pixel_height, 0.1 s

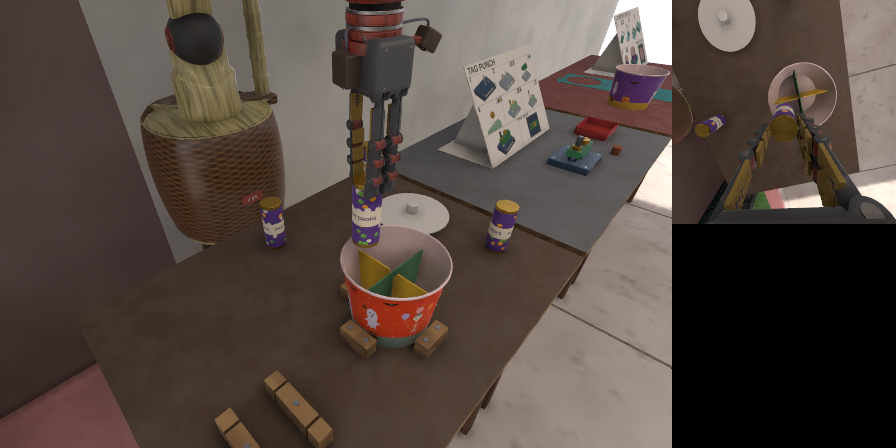R 40 252 462, 0 100 1, 52 1 -85, 41. Camera 528, -1 59 80, 100 2 0

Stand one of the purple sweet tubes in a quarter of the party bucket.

R372180276499501499491
